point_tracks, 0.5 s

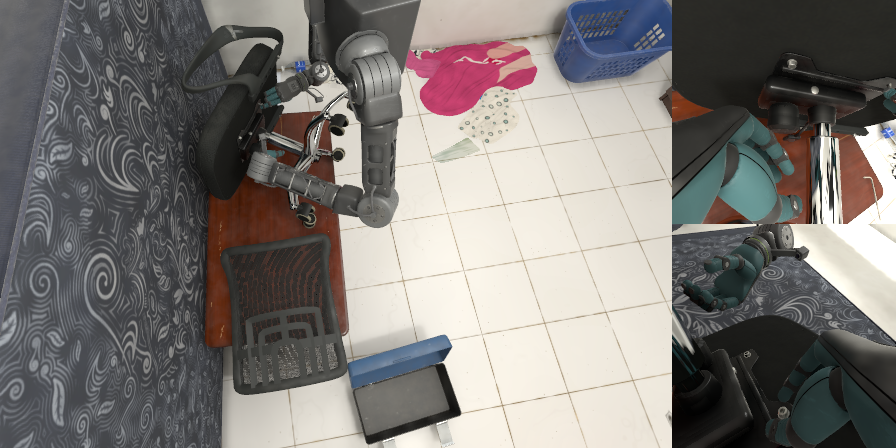R -249 -418 1376, -88 33 34, -19 41 -89, 11, tips 15 29 125, 15 66 126, 6 44 74, -10 40 66. L -201 -240 1331, 52 -33 78, 83 -3 -56, 22, tips 15 -29 124, 21 -66 126, 4 -66 125, -12 -66 122. Base. Camera 1839, 1 -34 -94
0: (293.0, 89.3, 1.336)
1: (265.8, 104.0, 1.390)
2: (262.7, 105.2, 1.362)
3: (0.015, 0.029, 0.125)
4: (0.015, 0.066, 0.126)
5: (0.006, 0.044, 0.074)
6: (-0.010, 0.040, 0.066)
10: (251.8, 159.9, 1.237)
11: (280.8, 151.9, 1.320)
12: (271.6, 153.5, 1.343)
13: (0.015, -0.029, 0.124)
14: (0.021, -0.066, 0.126)
15: (0.004, -0.066, 0.125)
16: (-0.012, -0.066, 0.122)
base: (0.000, 0.000, 0.000)

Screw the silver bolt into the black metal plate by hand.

0: (287.4, 96.4, 1.295)
1: (266.1, 101.9, 1.380)
2: (262.5, 108.0, 1.367)
3: (0.015, 0.029, 0.124)
10: (251.8, 160.2, 1.237)
11: (280.7, 152.3, 1.319)
12: (271.6, 153.8, 1.343)
13: (0.015, -0.028, 0.124)
15: (0.004, -0.066, 0.124)
